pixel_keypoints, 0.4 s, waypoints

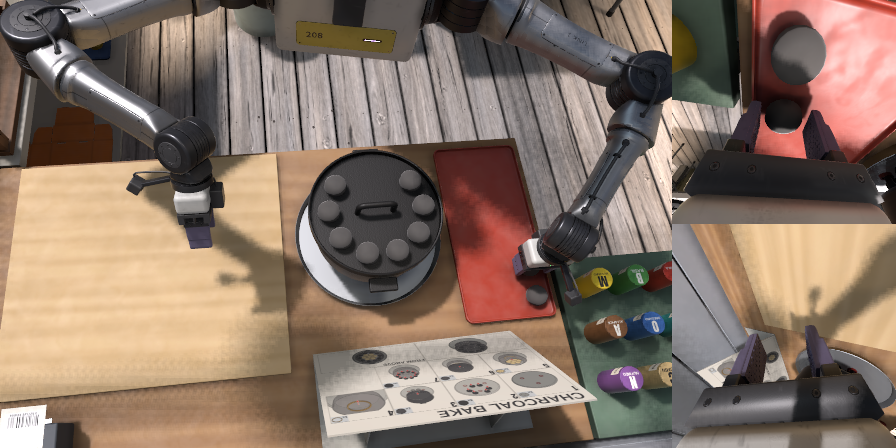R -241 13 923, 0 80 59, -11 -59 80, 50. L 427 88 1116, -6 37 93, -99 7 -10, 53. Base. Camera 1075, 6 -37 -93

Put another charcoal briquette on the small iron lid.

R355424500 L718533504676562503708558503 B500500500
